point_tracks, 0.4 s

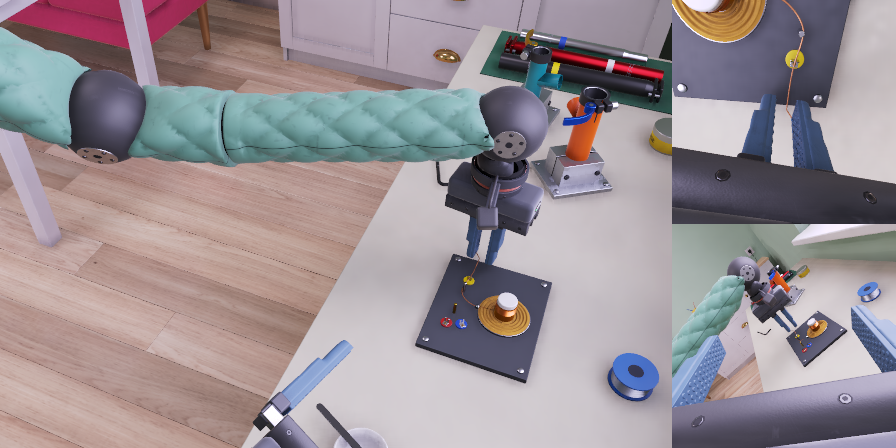R 42 148 528, 62 -49 61, 69 71 -14, 110. L 201 37 926, 0 73 68, -85 -36 39, 16. Camera 698, 0 -73 -69
0: (286.7, 529.8, 0.454)
1: (331.1, 351.3, 0.537)
2: (448.0, 475.4, 0.519)
10: (495.5, 182.1, 0.844)
11: (469.4, 244.9, 0.933)
12: (493.9, 254.6, 0.919)

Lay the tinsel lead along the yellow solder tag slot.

0: (286.3, 529.8, 0.454)
1: (330.8, 351.3, 0.537)
2: (447.8, 475.4, 0.519)
10: (478.6, 144.2, 0.854)
11: (459.7, 228.5, 0.909)
12: (487.1, 230.4, 0.901)
